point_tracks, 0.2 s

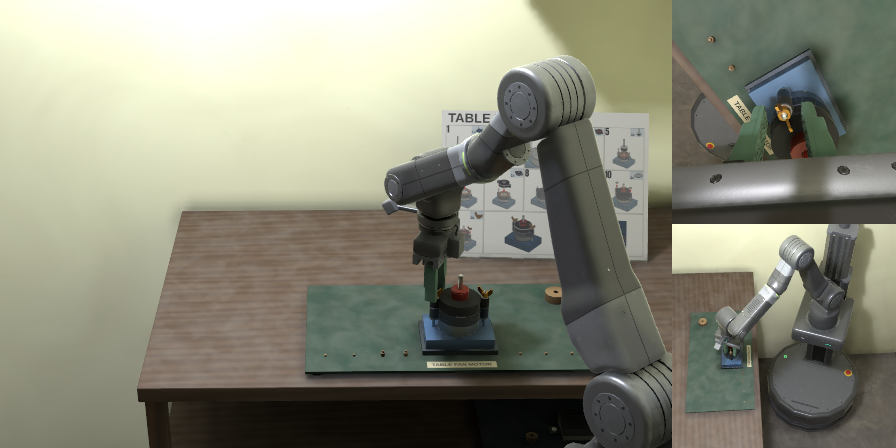R 172 113 1946, 1 89 46, 41 -42 81, 31. Camera 1965, 0 -89 -46
0: (436.2, 227.0, 1.890)
1: (428.8, 295.1, 1.925)
2: (438.8, 281.3, 1.966)

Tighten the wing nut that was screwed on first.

0: (438.0, 216.2, 1.881)
1: (431.6, 285.0, 1.915)
2: (439.5, 271.0, 1.958)
